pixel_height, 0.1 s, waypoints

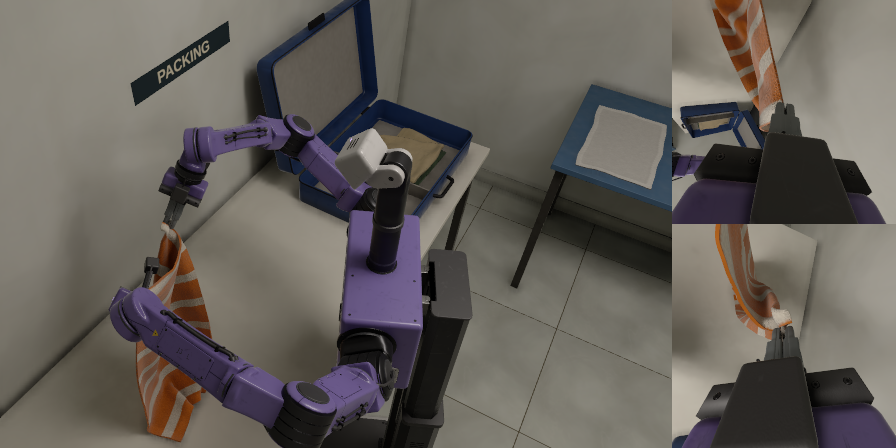R -335 1026 1025, -39 88 -27, -92 -36 14, 6. L -355 1024 778, -28 71 64, -88 -47 13, 2. Base. Camera 1535, 4 70 71, 100 -5 0

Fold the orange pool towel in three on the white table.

R167202555500493505499 L132288557500502501499 B500500500
